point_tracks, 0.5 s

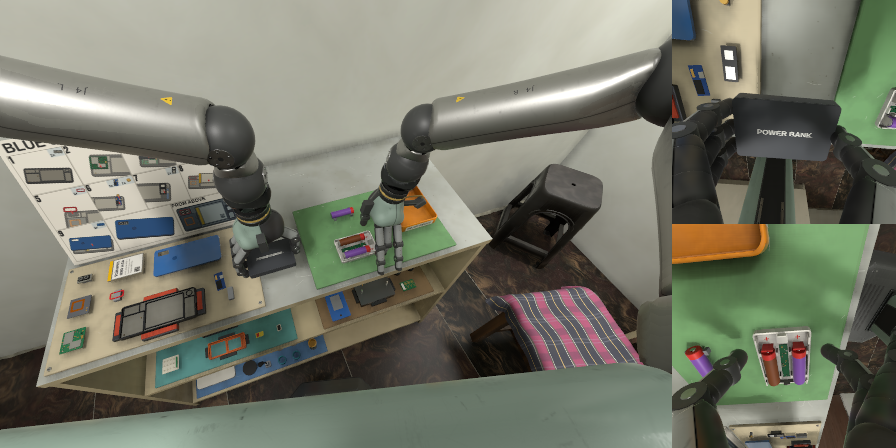R 88 29 693, -18 62 76, 32 77 -55, 77, tips 0 -48 145, 23 101 130, 0 46 147, -23 101 130. L -144 69 603, -1 59 81, 94 -26 20, 94, tips 0 57 146, 23 -55 147, 0 -55 147, -23 -55 147. Base. Camera 626, 0 -58 -81
0: (386.0, 202.1, 0.601)
1: (363.2, 219.9, 0.719)
2: (378.3, 250.9, 0.666)
3: (0.000, -0.048, 0.145)
4: (0.023, 0.101, 0.130)
5: (0.000, 0.046, 0.147)
6: (-0.023, 0.101, 0.130)
10: (256.7, 221.8, 0.507)
11: (294.1, 247.4, 0.615)
12: (242.1, 262.2, 0.592)
13: (0.000, 0.057, 0.146)
14: (0.023, -0.055, 0.147)
15: (0.000, -0.055, 0.147)
16: (-0.023, -0.055, 0.147)
base: (0.000, 0.000, 0.000)

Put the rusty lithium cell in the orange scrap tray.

0: (363.7, 199.1, 0.568)
1: (352.3, 216.0, 0.692)
2: (367.3, 248.4, 0.639)
3: (0.000, -0.049, 0.145)
4: (0.023, 0.102, 0.130)
5: (0.000, 0.047, 0.147)
6: (-0.023, 0.102, 0.130)
10: (256.1, 221.9, 0.507)
11: (290.4, 248.4, 0.613)
12: (245.1, 261.3, 0.593)
13: (0.000, 0.022, 0.143)
14: (0.023, -0.035, 0.147)
15: (0.000, -0.034, 0.147)
16: (-0.023, -0.034, 0.147)
